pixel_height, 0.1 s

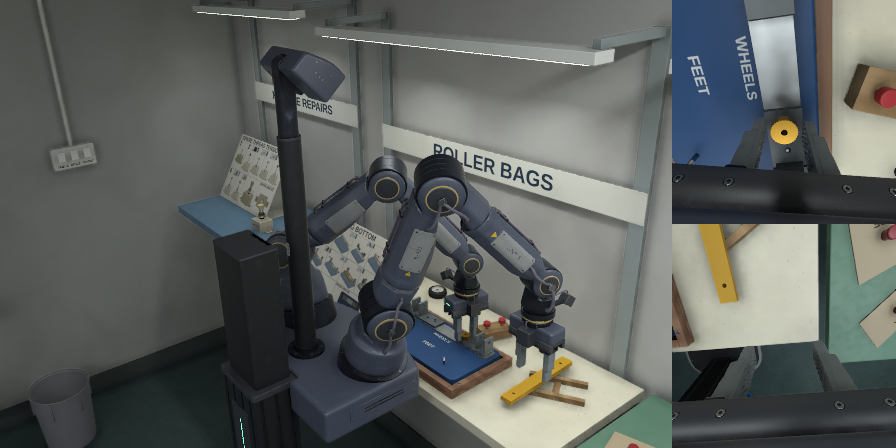R 383 848 1166, 0 100 0, 57 0 -82, 58. L 298 963 1494, 0 100 0, 92 0 40, 37. Base. Camera 1030, -2 38 92, 100 6 0

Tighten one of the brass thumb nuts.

R533367182 L464333066500439500500 B500500500
